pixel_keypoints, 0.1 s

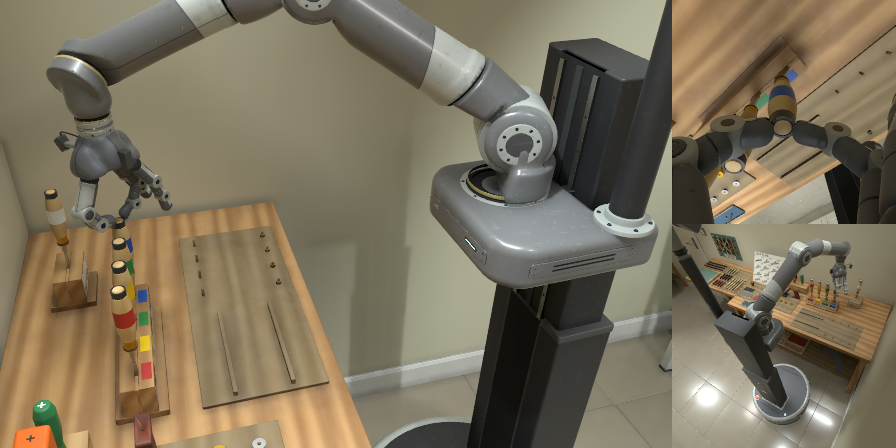R -397 -8 1155, 2 84 54, 49 -48 73, 15, tips 0 -21 159, 30 104 173, 0 17 161, -30 92 178. Base. Camera 1721, 1 -84 -54

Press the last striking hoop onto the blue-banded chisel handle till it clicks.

R269404501279496505287488496t500501499i500501499m500498499r500500499 B500500500
